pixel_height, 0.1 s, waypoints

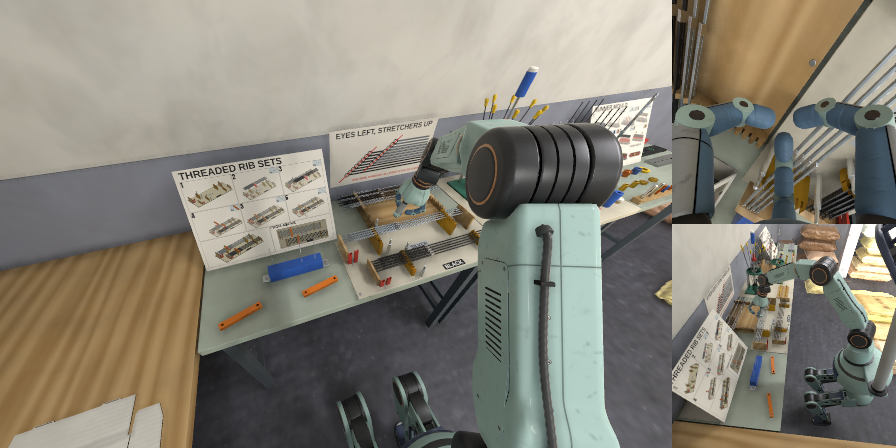R 227 523 583, -15 96 22, 28 25 -93, 19, tips 0 -17 133, 15 9 132, -15 9 132. Base. Head -18 45. Camera 586, 0 71 71, 100 0 0

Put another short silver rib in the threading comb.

R391204053499500503499t500500500i500500500m500500500 B499499500 E505500
